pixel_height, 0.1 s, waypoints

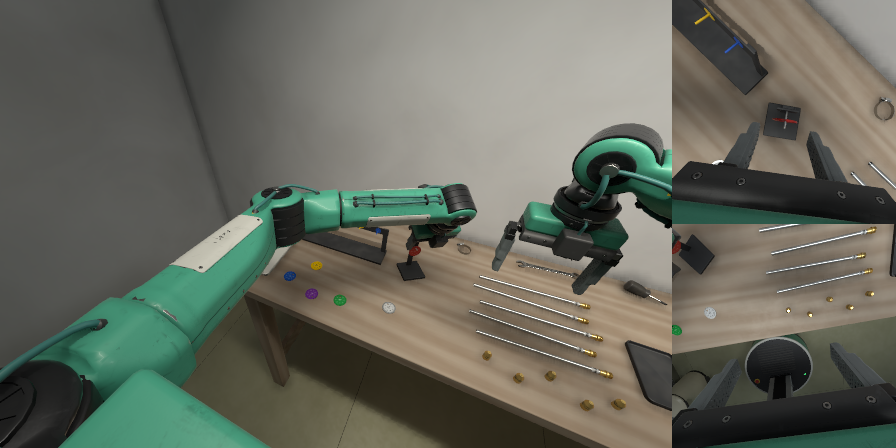R 340 347 303, 0 100 0, 91 0 -42, 110. L 239 513 558, -8 91 40, 99 1 17, 58. Camera 650, 0 62 79, 100 0 0

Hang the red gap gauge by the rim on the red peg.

R536273302500500500500 L419244130500500499500
